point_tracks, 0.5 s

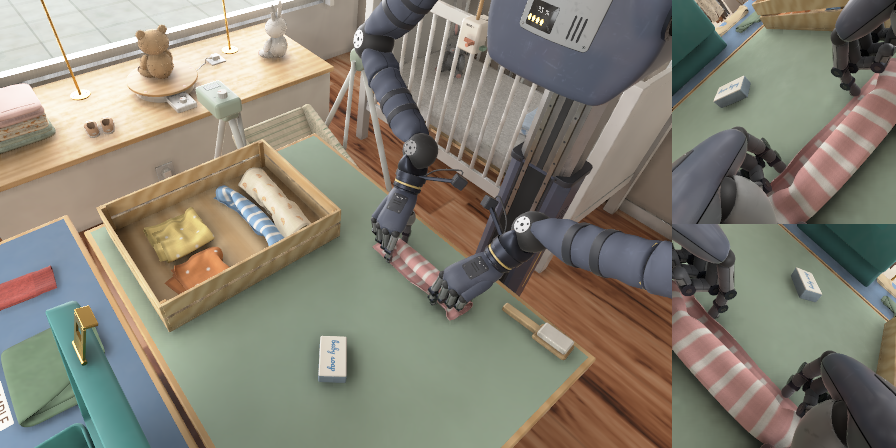R 136 55 1044, 5 72 69, -59 58 -56, 33, tips 15 14 124, 15 80 125, 6 44 74, -10 40 66, -21 39 60. L 231 147 959, -7 62 78, 94 -22 26, 35, tips 15 -12 124, 15 -81 125, 6 -43 74, -10 -40 66, -22 -39 59. Base. Camera 1604, 3 -69 -72
0: (398.3, 207.6, 0.960)
1: (402.2, 240.3, 1.058)
2: (389.9, 254.8, 1.029)
3: (0.015, 0.014, 0.124)
4: (0.015, 0.080, 0.125)
5: (0.006, 0.044, 0.074)
6: (-0.010, 0.040, 0.066)
7: (-0.021, 0.039, 0.060)
10: (464.5, 262.2, 0.865)
11: (459.5, 291.4, 0.966)
12: (436.0, 298.4, 0.952)
13: (0.015, -0.012, 0.124)
14: (0.015, -0.081, 0.125)
15: (0.006, -0.043, 0.074)
16: (-0.010, -0.040, 0.066)
17: (-0.022, -0.039, 0.059)
base: (0.000, 0.000, 0.000)

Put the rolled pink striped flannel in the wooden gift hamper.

0: (398.3, 207.6, 0.960)
1: (401.0, 241.7, 1.055)
2: (391.1, 253.4, 1.032)
3: (0.015, 0.020, 0.124)
4: (0.015, 0.071, 0.125)
7: (-0.021, 0.040, 0.059)
10: (464.5, 262.2, 0.865)
11: (457.2, 292.1, 0.964)
12: (438.4, 297.7, 0.953)
13: (0.016, -0.019, 0.124)
14: (0.015, -0.071, 0.125)
15: (0.006, -0.044, 0.074)
17: (-0.021, -0.040, 0.059)
